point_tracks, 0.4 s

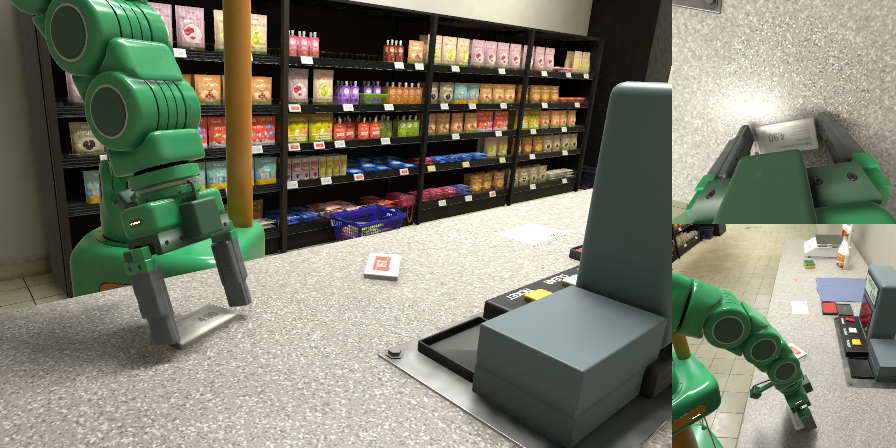R -138 92 535, 25 96 10, -51 22 -83, 94. Camera 266, 4 -96 -28
0: (170.7, 199.9, 0.523)
1: (239.6, 292.6, 0.583)
2: (159.8, 332.7, 0.488)

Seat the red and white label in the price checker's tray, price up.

0: (171.3, 191.1, 0.521)
1: (240.5, 285.1, 0.580)
2: (160.4, 323.9, 0.486)
